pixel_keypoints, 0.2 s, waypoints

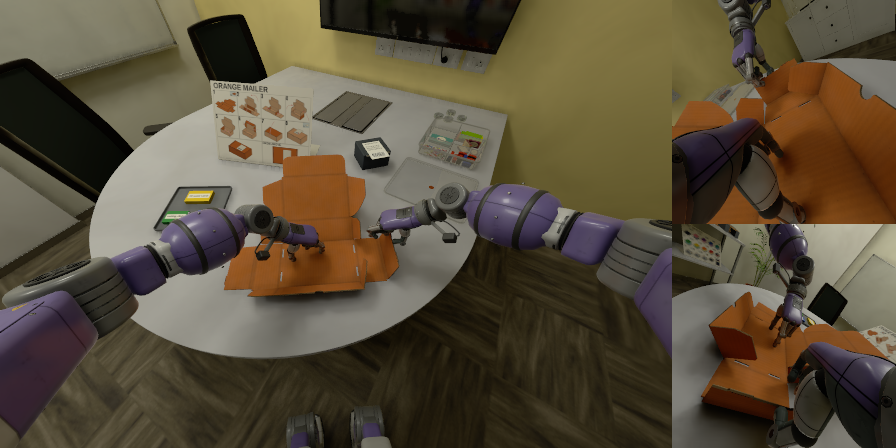R 143 50 658, -13 59 80, -97 -24 2, 24, tips 17 21 105, 16 76 107, 6 43 74, -10 40 66. L -86 93 682, 0 61 79, -95 24 -19, 48, tips 15 -3 124, 14 -88 125, 6 -44 73, -10 -40 65. Base. Head -6 52. Camera 1361, 0 -62 -79

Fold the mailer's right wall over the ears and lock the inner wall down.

R561482485553522487541518487t500500499i500500500m500500499r500500500 L468515515458553509483544513t501500500i501498501m500500499r500500499 B500500500 E500500
